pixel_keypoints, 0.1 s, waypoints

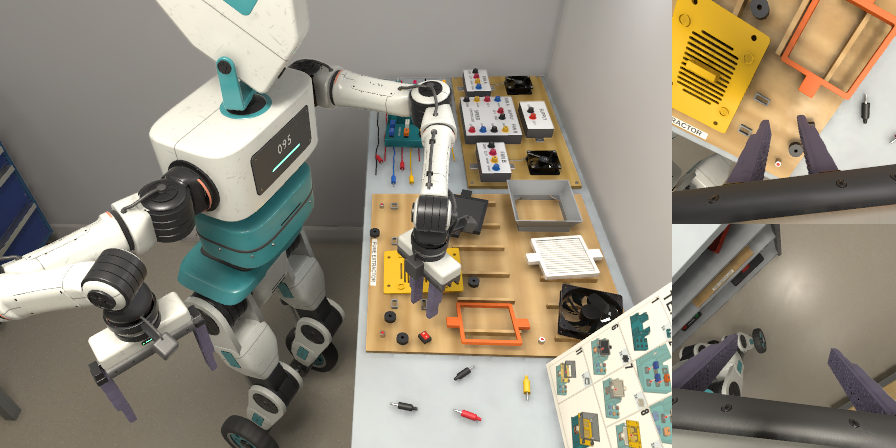R -260 254 863, 6 72 69, -79 46 -40, 128. L 183 166 1140, 6 71 70, 56 55 -61, 38. Base. Camera 993, -6 -72 -69

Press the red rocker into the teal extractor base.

R313675500376699501291781500 L592593478598664477580636479 B500500500
